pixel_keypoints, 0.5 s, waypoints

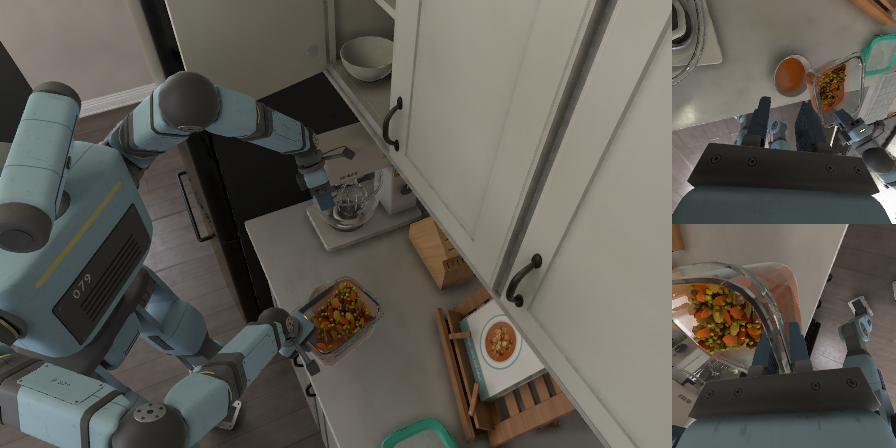R -70 287 1253, 36 40 85, -65 75 -8, 16. L -27 -61 1337, 32 79 52, 15 50 -85, 33. Camera 1313, -3 -65 -76

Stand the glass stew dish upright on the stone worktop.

R483704471508707472503716475 L472405499489471499487457499
